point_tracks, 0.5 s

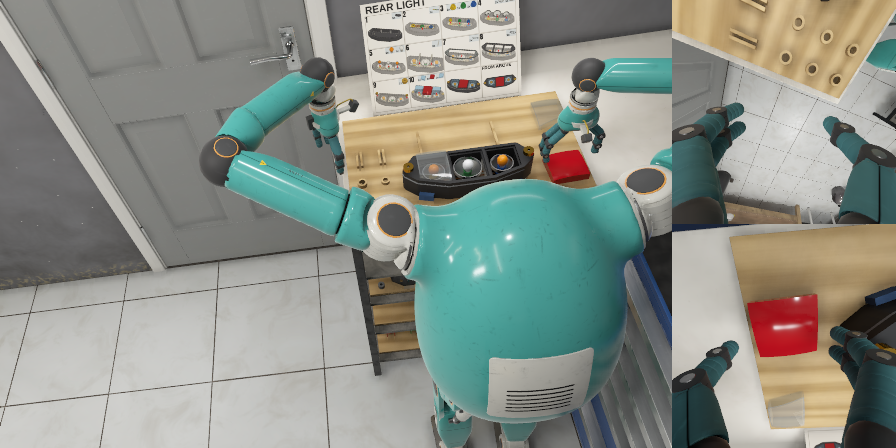R 568 -177 1495, 12 59 79, -99 12 7, 102, tips 0 -60 146, 12 58 147, -12 59 146. L -11 -167 1467, 12 61 78, 38 70 -61, 88, tips 0 53 146, 12 -52 147, -12 -52 147. Base. Camera 2099, -12 -60 -79
0: (578.4, 113.8, 1.400)
1: (594.6, 147.0, 1.491)
2: (543.6, 153.3, 1.499)
3: (0.000, -0.060, 0.146)
4: (0.012, 0.058, 0.147)
5: (-0.012, 0.059, 0.146)
10: (323.7, 115.1, 1.374)
11: (339.2, 167.5, 1.435)
12: (322.1, 139.0, 1.500)
13: (0.000, 0.053, 0.146)
14: (0.012, -0.052, 0.147)
15: (-0.012, -0.052, 0.147)
base: (0.000, 0.000, 0.000)

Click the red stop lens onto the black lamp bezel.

0: (576.6, 117.4, 1.408)
1: (592.3, 148.9, 1.502)
2: (542.6, 157.8, 1.504)
3: (0.000, -0.060, 0.145)
4: (0.012, 0.059, 0.147)
5: (-0.012, 0.059, 0.147)
10: (323.9, 115.2, 1.374)
11: (339.3, 167.6, 1.435)
12: (322.2, 139.0, 1.500)
